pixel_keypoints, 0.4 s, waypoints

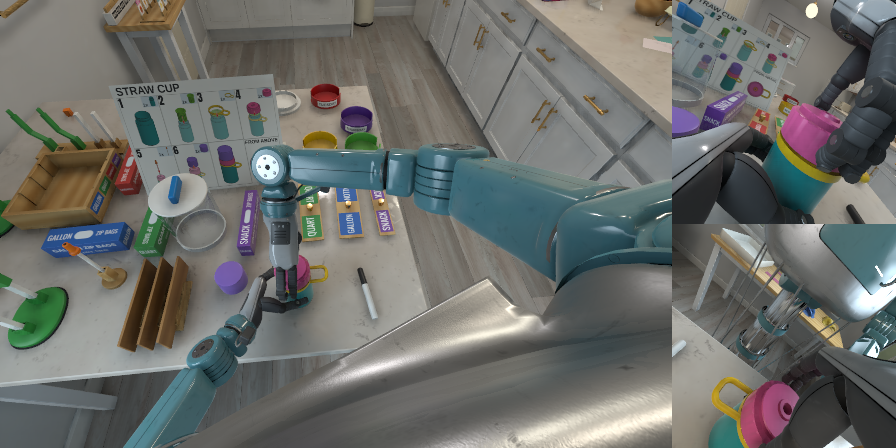R -88 96 611, 0 57 82, -2 82 -57, 88, tips 15 -5 125, 21 98 125, 4 98 125. L -89 142 677, 86 -9 50, 38 76 -53, 63, tips 15 -10 124, 21 -87 126, 4 -89 125. Base. Camera 1569, 0 -57 -82

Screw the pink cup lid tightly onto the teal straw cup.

R448519503459543487454591520t500513500i500490500m501489500 L407607500465611506456572494t505449483i499535493m500521496 B500500500
